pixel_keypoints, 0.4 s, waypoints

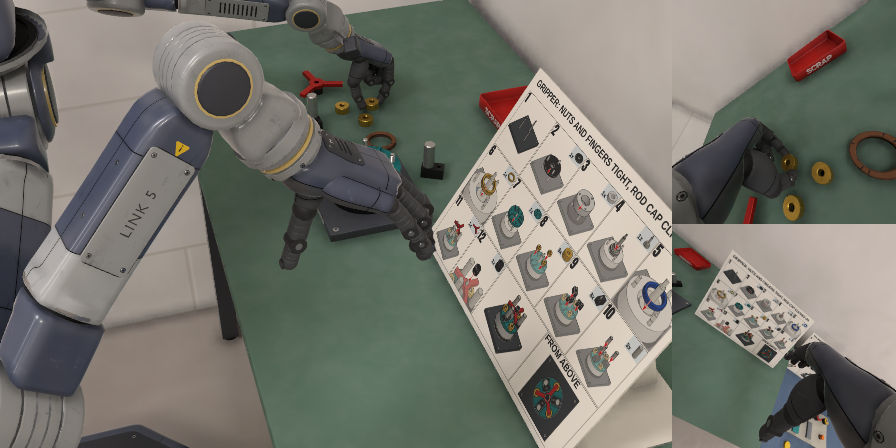R 15 19 820, 2 77 64, 96 -19 20, 96, tips 15 -12 123, 21 106 124, 4 106 125, -13 107 122, -28 104 102. L 64 -223 1600, 2 77 64, -88 32 -35, 11, tips 15 -27 124, 16 -63 125, 6 -44 68, -10 -40 60, -21 -40 55. Base. Camera 865, -2 -77 -64

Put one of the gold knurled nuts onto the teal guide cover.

R514367500t500500500 L533215485528310486538305484t501490498i501511497m500500497r500499497l500499498 B500500500
